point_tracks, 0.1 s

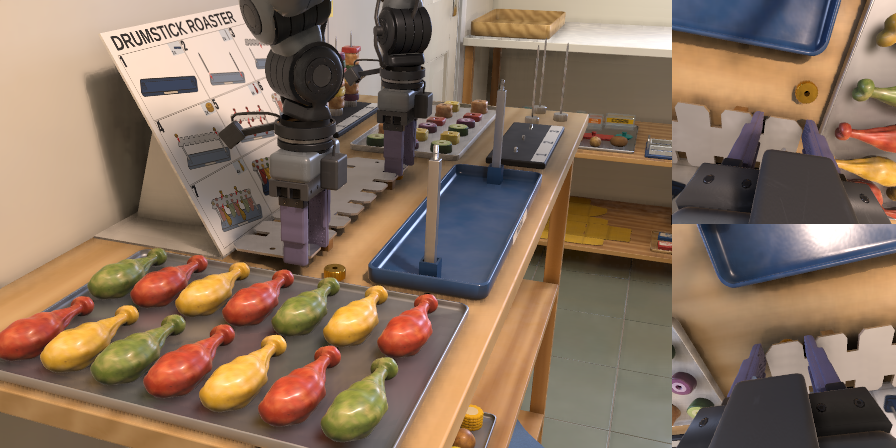R 102 -99 1283, 0 93 36, -37 34 -86, 51. L -35 25 960, 0 93 36, -38 33 -86, 51. Base. Camera 397, 0 -93 -36
0: (401.0, 86.8, 1.240)
1: (405.2, 155.5, 1.314)
2: (391.7, 167.5, 1.253)
10: (304.4, 146.7, 0.917)
11: (293.2, 254.5, 0.930)
12: (317.5, 233.5, 0.991)
base: (0.000, 0.000, 0.000)

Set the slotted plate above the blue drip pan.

0: (401.0, 86.8, 1.240)
1: (401.6, 158.8, 1.297)
2: (395.7, 164.0, 1.270)
10: (304.4, 146.9, 0.916)
11: (300.4, 248.7, 0.946)
12: (310.8, 239.4, 0.973)
